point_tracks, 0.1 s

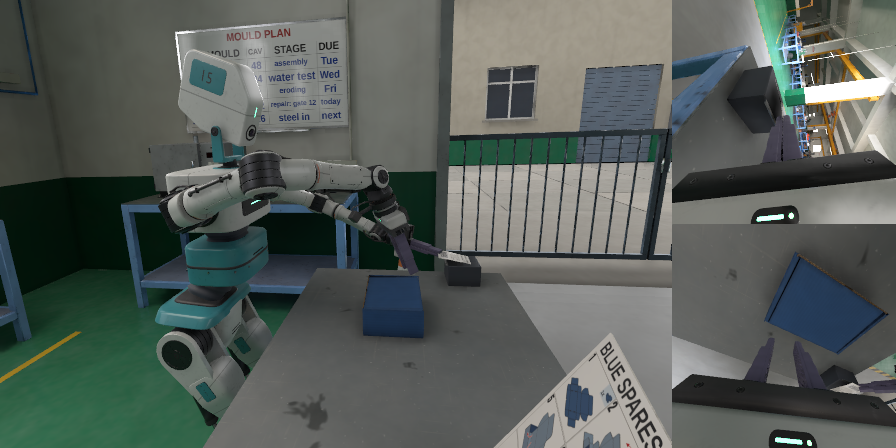R 196 112 1025, 40 87 28, -19 -22 96, 36. L 372 104 1401, 77 27 -58, 8 -94 -33, 0. Base. Camera 544, -4 -97 -23
0: (392.2, 226.0, 0.991)
1: (412.3, 268.6, 0.998)
2: (404.6, 261.7, 1.051)
10: (407.9, 241.7, 1.471)
11: (437.3, 248.9, 1.398)
12: (436.3, 254.0, 1.405)
base: (0.000, 0.000, 0.000)

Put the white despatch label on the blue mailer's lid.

0: (392.2, 225.9, 0.991)
1: (412.3, 268.5, 0.998)
2: (404.6, 261.6, 1.051)
10: (407.9, 237.3, 1.467)
11: (437.3, 244.4, 1.395)
12: (436.4, 249.5, 1.401)
